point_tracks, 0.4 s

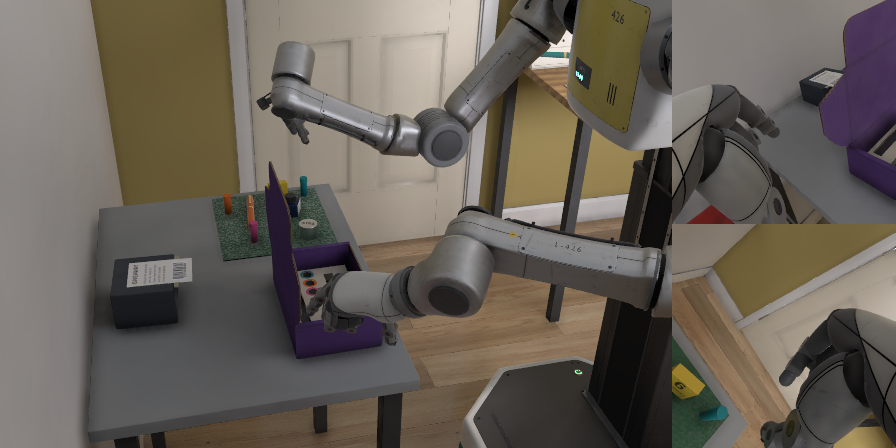R -83 -198 1758, 30 73 61, -45 -46 77, 24, tips 14 23 134, 16 78 136, 7 47 81, -11 43 72. L 22 140 1151, -11 57 82, 96 27 -6, 74, tips 9 10 133, 16 -112 134, 7 -47 80, -11 -43 72. Base. Camera 898, 0 -86 -52
0: (278.4, 86.4, 1.685)
1: (301.2, 136.2, 1.741)
2: (292.9, 128.8, 1.775)
3: (0.014, 0.023, 0.134)
4: (0.016, 0.078, 0.136)
5: (0.007, 0.047, 0.081)
6: (-0.011, 0.043, 0.072)
10: (362.3, 277.6, 1.053)
11: (382.0, 329.8, 1.149)
12: (319.1, 311.4, 1.154)
13: (0.009, 0.010, 0.133)
14: (0.016, -0.112, 0.134)
15: (0.007, -0.047, 0.080)
16: (-0.011, -0.043, 0.072)
base: (0.000, 0.000, 0.000)

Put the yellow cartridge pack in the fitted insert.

0: (274.4, 89.9, 1.687)
1: (297.2, 139.6, 1.744)
2: (289.1, 132.1, 1.777)
5: (0.007, 0.047, 0.080)
10: (362.2, 277.7, 1.053)
11: (381.9, 329.9, 1.149)
12: (319.2, 311.6, 1.154)
14: (0.016, -0.113, 0.135)
16: (-0.010, -0.042, 0.072)
